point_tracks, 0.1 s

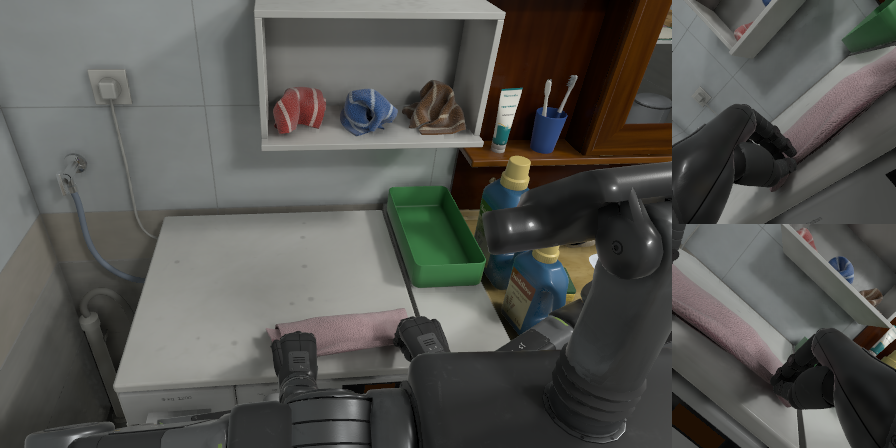R 128 233 991, -17 28 94, -26 -94 24, 0, tips 14 43 124, 21 48 125, 4 52 127, -12 47 122, -28 49 110. L -68 251 959, -16 28 95, 3 96 -28, 0, tips 15 -41 125, 22 -54 127, 4 -51 126, -12 -47 122, -27 -49 110. Base. Camera 786, 3 -82 -58
0: (419.8, 337.2, 0.878)
1: (401.4, 346.5, 0.989)
2: (398.5, 336.4, 0.993)
3: (0.014, 0.043, 0.124)
4: (0.021, 0.048, 0.125)
5: (0.004, 0.052, 0.127)
6: (-0.012, 0.047, 0.122)
7: (-0.028, 0.049, 0.110)
10: (305.8, 352.4, 0.845)
11: (299.2, 360.4, 0.956)
12: (299.1, 349.5, 0.962)
13: (0.015, -0.041, 0.125)
14: (0.022, -0.054, 0.127)
15: (0.004, -0.051, 0.126)
16: (-0.012, -0.047, 0.122)
17: (-0.027, -0.049, 0.110)
base: (0.000, 0.000, 0.000)

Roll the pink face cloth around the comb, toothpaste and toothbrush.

0: (419.9, 338.5, 0.879)
1: (401.7, 347.1, 0.991)
2: (398.8, 337.0, 0.995)
3: (0.018, 0.065, 0.115)
4: (0.020, 0.037, 0.120)
5: (0.005, 0.042, 0.122)
7: (-0.028, 0.050, 0.109)
10: (305.1, 354.2, 0.846)
11: (298.5, 361.9, 0.957)
12: (298.3, 351.0, 0.962)
13: (0.018, -0.063, 0.115)
14: (0.019, -0.040, 0.121)
15: (0.005, -0.044, 0.122)
